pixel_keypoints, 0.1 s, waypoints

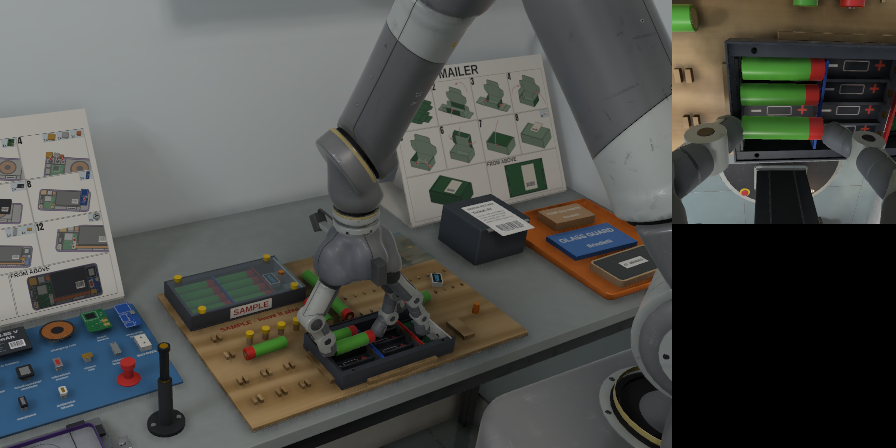R 26 152 1115, 0 86 51, 86 -26 44, 59, tips 0 -43 176, 30 95 177, 0 40 178, -30 94 176. Camera 720, 7 -88 -47

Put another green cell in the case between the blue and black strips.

R518557501498674504537652498t500512498i500501500m500482496r500501500
